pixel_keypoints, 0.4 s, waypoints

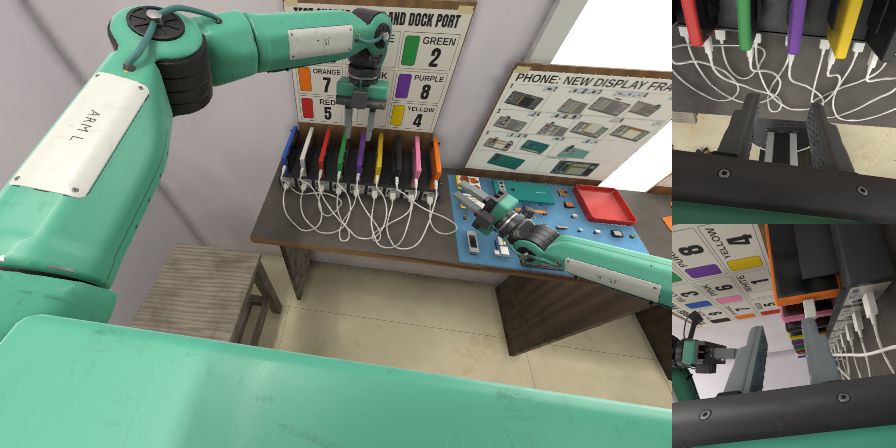R 330 -87 709, -60 -64 47, 0 59 81, 30. L 56 -225 671, -3 71 70, 97 18 -15, 40. Base. Camera 630, 0 -59 -81

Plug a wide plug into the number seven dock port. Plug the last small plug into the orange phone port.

R698496392655437398646458403 L526286500 B500500500
